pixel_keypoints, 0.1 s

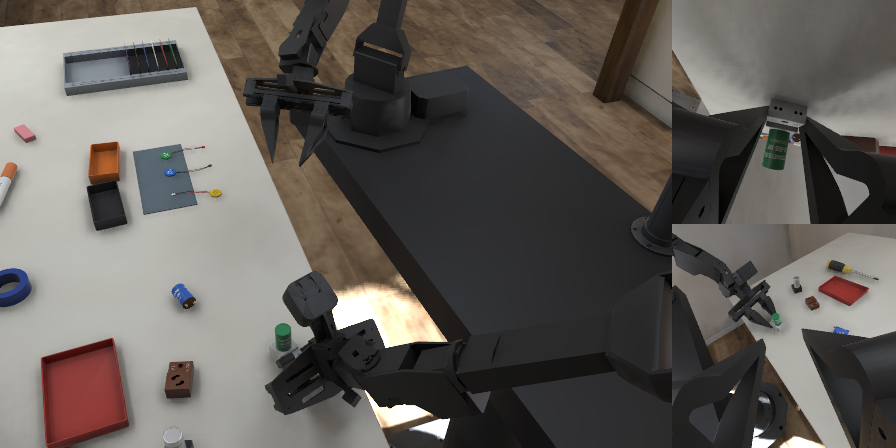R -65 -91 818, -15 94 -30, -99 -14 6, 36. L -55 173 783, -50 9 86, -78 40 -49, 29. Camera 669, 3 -75 -66

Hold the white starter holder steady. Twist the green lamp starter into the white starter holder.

R466284500 L504715501435720494478679507
